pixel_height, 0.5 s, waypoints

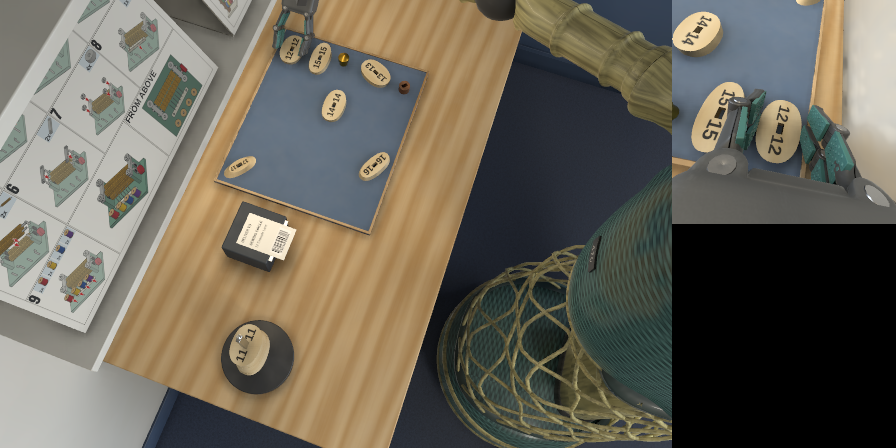R -115 1327 939, -24 71 -66, -94 -1 34, 57. Base. Camera 1369, 0 95 32, 100 0 0

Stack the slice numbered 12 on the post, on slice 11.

R288038091500500500492 B500500500
